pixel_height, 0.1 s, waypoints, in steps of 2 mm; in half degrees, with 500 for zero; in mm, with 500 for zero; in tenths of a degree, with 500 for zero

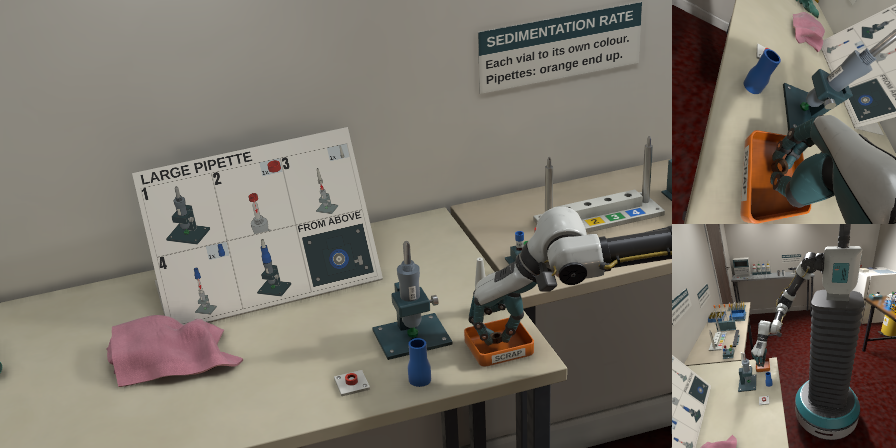R 175 1082 1460, 0 100 -1, -98 0 22, 10, tips 16 35 123, 25 61 125, 6 60 124, -10 43 56, -22 42 51. Base. Camera 1910, -5 50 87, 100 10 0

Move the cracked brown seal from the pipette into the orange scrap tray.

R497337411500500500490t502513496i497491497m500495498r500500500l501499501 B500500500
